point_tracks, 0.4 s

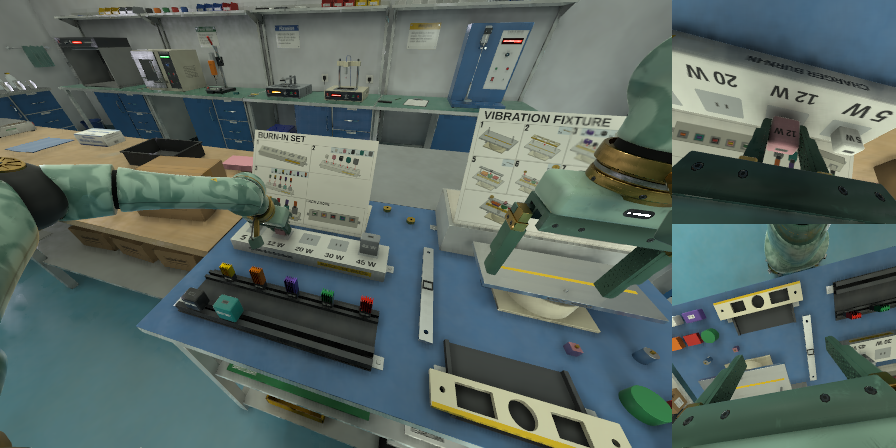R 257 60 271, 0 78 63, -96 -18 22, 110. L -163 14 666, 14 37 92, -96 -17 21, 35. Base. Camera 455, 0 -78 -63
0: (630.6, 184.7, 0.195)
1: (614.1, 285.2, 0.257)
2: (488.3, 261.0, 0.285)
10: (262.4, 210.7, 0.555)
11: (271.7, 226.1, 0.671)
12: (288.6, 229.3, 0.660)
base: (0.000, 0.000, 0.000)

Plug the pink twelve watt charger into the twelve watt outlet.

0: (629.4, 184.4, 0.196)
1: (613.3, 284.6, 0.257)
2: (487.9, 260.6, 0.286)
10: (263.6, 214.4, 0.563)
11: (274.1, 229.4, 0.678)
12: (287.7, 232.0, 0.669)
